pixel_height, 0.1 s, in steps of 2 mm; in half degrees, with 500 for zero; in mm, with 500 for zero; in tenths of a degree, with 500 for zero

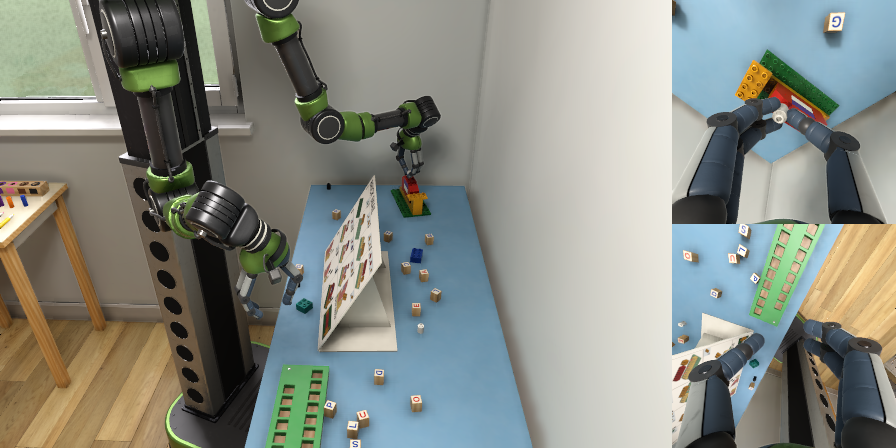R -144 657 784, 1 100 0, -90 1 -43, 43, tips 0 -31 145, 12 30 147, -12 30 147. L 217 815 1634, 3 100 -3, -62 4 79, 3, tips 0 10 144, 12 -12 146, -12 -8 145. Base. Camera 1693, -2 53 85, 100 3 0

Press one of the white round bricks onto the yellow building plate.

R270302518500500500501t500500500i500501500m500501500 L408171439500500500497t500492496i500511496m500504497 B514459500
